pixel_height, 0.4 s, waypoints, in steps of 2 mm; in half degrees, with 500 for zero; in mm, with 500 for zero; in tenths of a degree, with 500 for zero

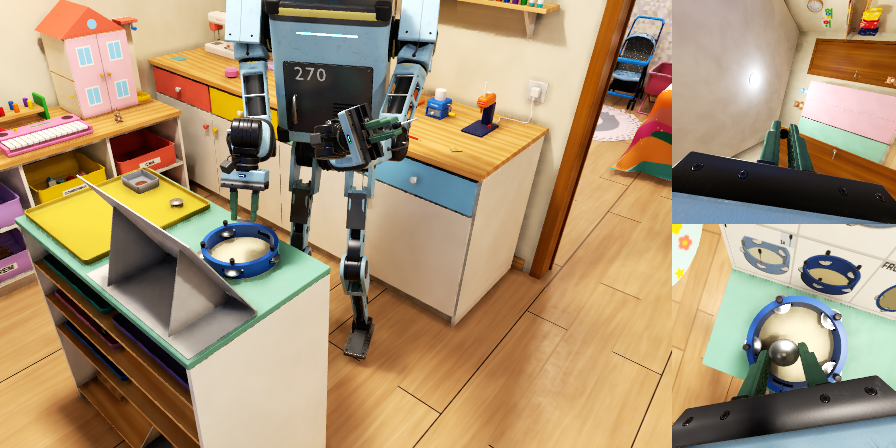R -214 703 1124, -5 94 -34, -99 1 15, 39. L 115 370 919, 56 -47 -69, 35 88 -32, 11. Base. Camera 1608, 1 54 84, 100 -3 0

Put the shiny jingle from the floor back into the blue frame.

R243215453500500500497 L392126619500500500489 B504547376
